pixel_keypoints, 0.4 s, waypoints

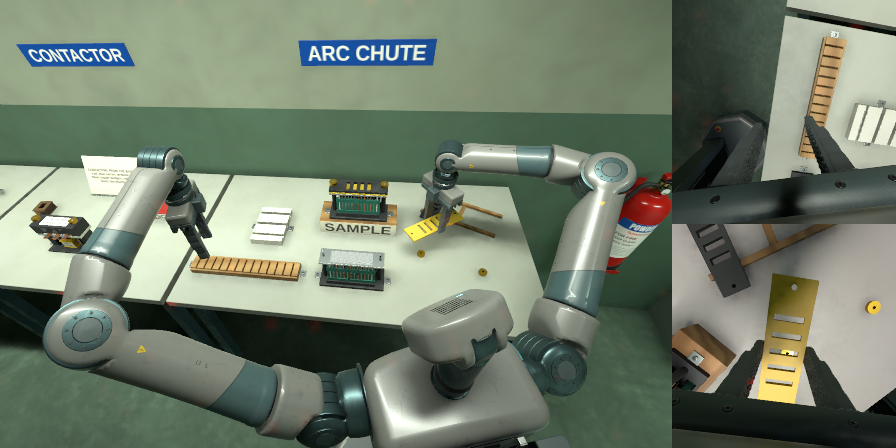R 321 -6 1066, 6 68 73, 46 63 -63, 58. L -345 53 861, 5 68 73, -17 -71 68, 60. Base. Camera 923, -6 -68 -73

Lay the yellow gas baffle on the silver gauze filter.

R559467438553498443560522443 L352480500 B500500500
